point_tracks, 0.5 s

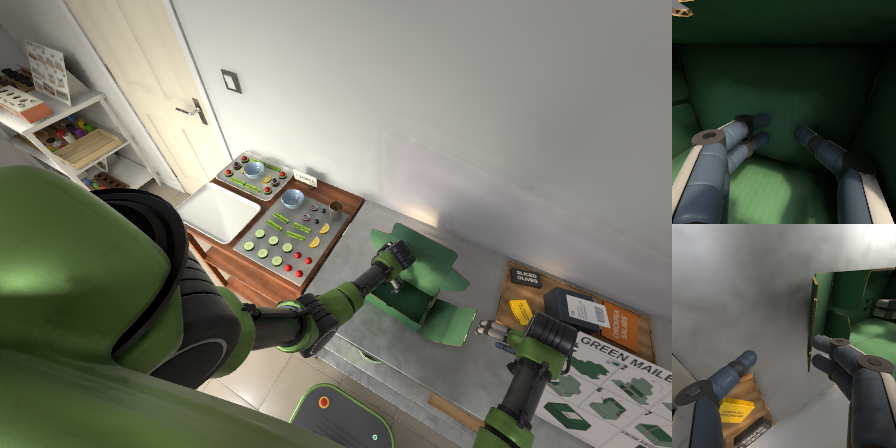R 453 332 797, -25 22 94, -76 -65 -5, 60, tips 0 -39 146, 12 38 147, -12 38 147. L 194 223 994, 28 67 69, -75 -30 59, 25, tips 0 20 144, 12 -22 146, -12 -23 146. Base. Head 29 53. Camera 1814, 0 -60 -80
0: (527.7, 344.7, 0.684)
1: (499.8, 344.9, 0.799)
2: (480.0, 327.9, 0.795)
3: (0.000, -0.039, 0.146)
4: (0.012, 0.038, 0.147)
5: (-0.012, 0.038, 0.147)
10: (383.0, 265.5, 0.912)
11: (382.9, 281.4, 1.008)
12: (393.5, 286.8, 0.981)
13: (0.000, 0.020, 0.144)
14: (0.012, -0.022, 0.146)
15: (-0.012, -0.023, 0.146)
base: (0.000, 0.000, 0.000)
head: (0.513, 0.928)

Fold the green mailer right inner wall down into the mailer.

0: (527.7, 345.1, 0.682)
1: (499.8, 345.2, 0.797)
2: (479.9, 328.2, 0.793)
10: (382.4, 266.6, 0.916)
11: (380.8, 281.6, 1.016)
12: (395.2, 288.8, 0.979)
13: (0.000, 0.036, 0.149)
14: (0.012, -0.022, 0.147)
15: (-0.012, -0.022, 0.147)
